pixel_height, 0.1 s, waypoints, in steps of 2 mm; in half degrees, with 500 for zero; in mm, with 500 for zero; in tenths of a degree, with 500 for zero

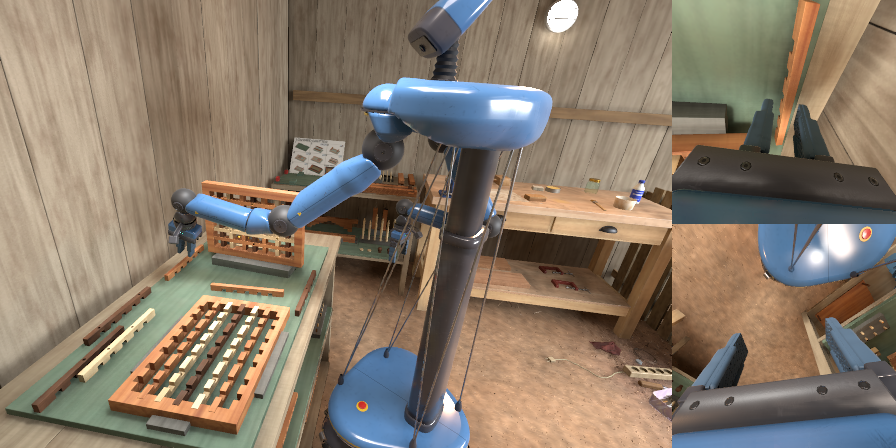R 313 672 1295, 0 100 0, -62 0 -78, 94. L -496 564 1040, -20 94 28, -96 -25 15, 27. Base. Camera 1472, 2 38 92, 100 -6 0

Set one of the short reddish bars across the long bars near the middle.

R397254400500500501500 L185249453501500501500 B500499500
